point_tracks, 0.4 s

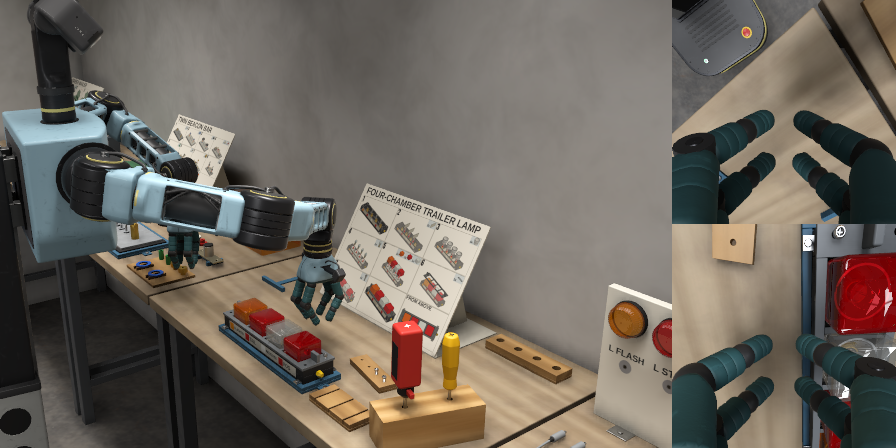R -38 189 1626, -1 95 30, -83 16 -54, 16, tips 18 -16 131, 19 16 131, -19 16 131, -19 -16 131. L -365 90 1870, 1 94 33, 6 -33 94, 13, tips 18 14 131, 19 -15 131, -19 -14 131, -19 15 131. Base. Camera 1666, -1 -94 -33
0: (316.9, 259.3, 1.590)
1: (324.0, 310.8, 1.635)
2: (309.7, 314.6, 1.616)
3: (0.018, -0.016, 0.131)
4: (0.019, 0.016, 0.131)
5: (-0.019, 0.016, 0.131)
6: (-0.019, -0.016, 0.131)
10: (181.0, 213.0, 1.830)
11: (186.2, 257.4, 1.885)
12: (182.9, 262.4, 1.854)
13: (0.018, 0.014, 0.131)
14: (0.019, -0.015, 0.131)
15: (-0.019, -0.014, 0.131)
16: (-0.019, 0.015, 0.131)
base: (0.000, 0.000, 0.000)

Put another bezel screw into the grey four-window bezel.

0: (357.3, 283.8, 1.513)
1: (361.2, 335.1, 1.566)
2: (352.7, 342.3, 1.537)
3: (0.018, -0.015, 0.131)
5: (-0.019, 0.015, 0.131)
10: (181.1, 213.0, 1.830)
11: (186.1, 257.4, 1.885)
12: (182.9, 262.5, 1.854)
13: (0.018, 0.015, 0.131)
16: (-0.019, 0.014, 0.131)
